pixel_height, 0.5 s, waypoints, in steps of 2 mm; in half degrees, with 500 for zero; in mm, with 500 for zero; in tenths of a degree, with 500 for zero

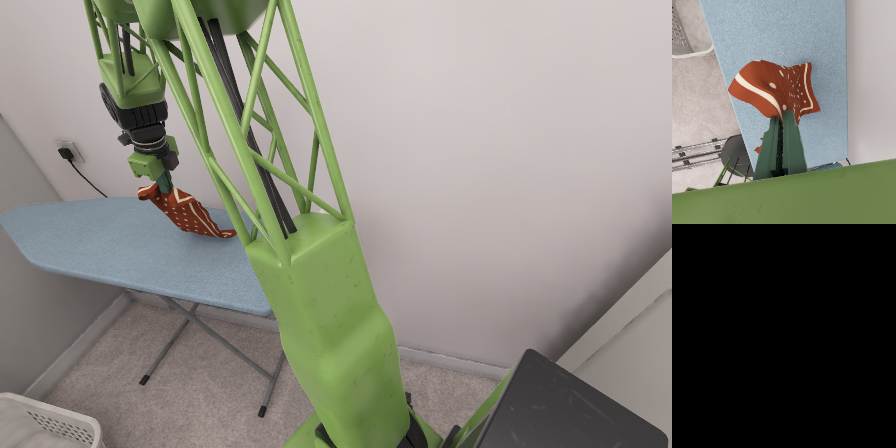R -437 410 637, -16 97 17, 15 -14 98, 3. Base. Camera 1513, 0 63 78, 100 0 0

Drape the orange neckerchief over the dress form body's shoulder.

R165156601505517510497 B500500500
